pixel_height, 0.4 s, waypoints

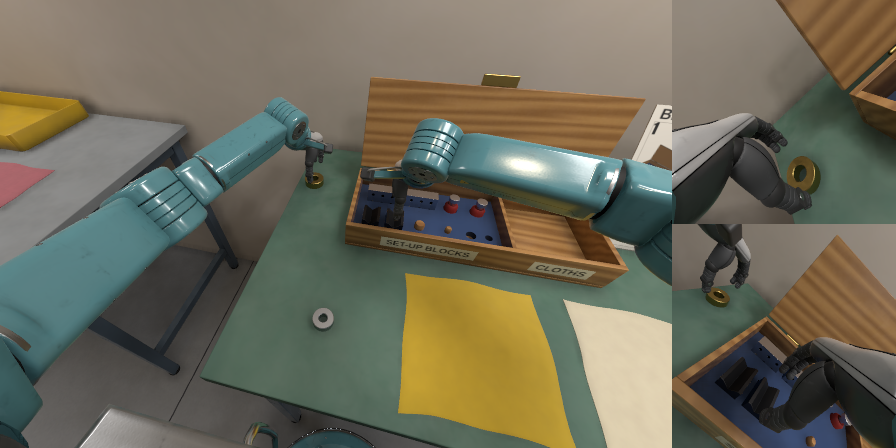R 136 400 423, -1 100 -1, 19 1 98, 58, tips 15 10 124, 21 83 125, 4 83 125. L -59 436 603, 1 100 5, -21 5 -98, 72, tips 15 -3 124, 21 -90 126, 4 -90 126. Base. Head 12 48. Camera 493, 0 74 67, 100 0 0

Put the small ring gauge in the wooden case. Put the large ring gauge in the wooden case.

R389208112500485500500t500500500i500500500m499500501 L314168053498501500501t500500500i500500500m500500500 B500500500
